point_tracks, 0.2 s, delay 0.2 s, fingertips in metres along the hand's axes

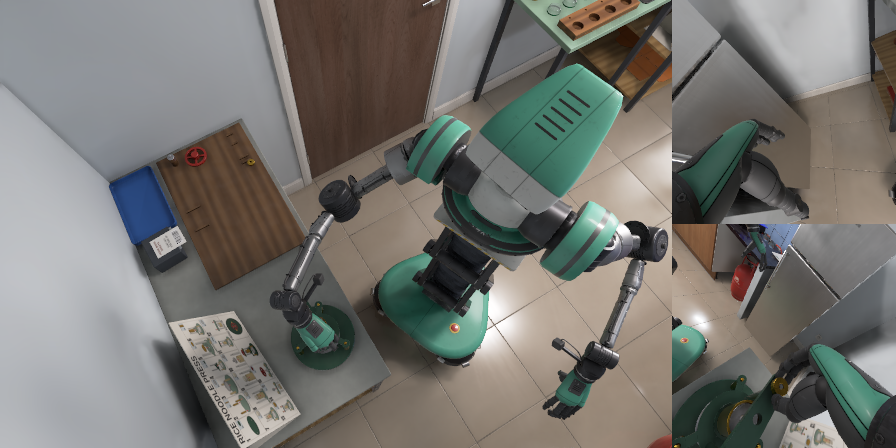R -31 320 1313, 5 38 92, 74 61 -29, 21, tips 15 29 124, 24 65 125, 6 64 125, -10 40 64, -21 39 58. L 650 498 1370, 6 37 93, 49 -82 30, 96, tips 15 12 123, 21 -101 126, 4 -106 126, -13 -107 122, -28 -104 102. Base. Camera 1609, -5 -39 -92
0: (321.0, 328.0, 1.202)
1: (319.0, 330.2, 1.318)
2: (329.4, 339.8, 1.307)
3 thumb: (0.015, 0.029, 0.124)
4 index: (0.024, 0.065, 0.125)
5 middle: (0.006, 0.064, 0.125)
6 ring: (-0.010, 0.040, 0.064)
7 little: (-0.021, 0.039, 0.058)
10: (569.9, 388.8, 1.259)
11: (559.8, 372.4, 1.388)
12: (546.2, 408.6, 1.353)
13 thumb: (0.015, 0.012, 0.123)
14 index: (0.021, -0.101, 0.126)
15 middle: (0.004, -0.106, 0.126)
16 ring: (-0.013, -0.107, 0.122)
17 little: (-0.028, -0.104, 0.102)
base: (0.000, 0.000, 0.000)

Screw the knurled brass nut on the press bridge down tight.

0: (320.8, 327.5, 1.202)
1: (324.0, 330.4, 1.317)
2: (324.2, 339.3, 1.307)
3 thumb: (0.017, 0.043, 0.120)
4 index: (0.023, 0.057, 0.124)
5 middle: (0.006, 0.057, 0.123)
6 ring: (-0.010, 0.040, 0.060)
7 little: (-0.020, 0.039, 0.055)
10: (569.8, 388.4, 1.259)
11: (559.8, 372.2, 1.387)
12: (546.2, 408.3, 1.353)
14 index: (0.021, -0.105, 0.125)
